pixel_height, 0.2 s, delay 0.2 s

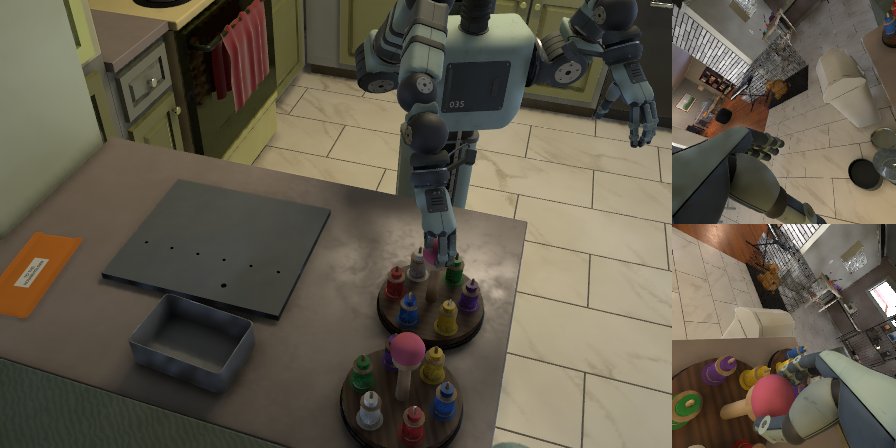R 178 758 802, -1 100 1, 16 1 -99, 43, tips 13 11 105, 21 68 105, 5 66 105, -8 36 48. L 514 629 991, 0 100 0, -38 0 92, 81, tips 13 10 103, 18 -89 104, 3 -89 105, -11 -90 102. Base. Camera 910, 0 66 75, 100 0 0

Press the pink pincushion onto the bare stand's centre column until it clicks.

R435254138501500501485t503543484i498478495m500478493r500501500 L617127280500500500500 B500500500
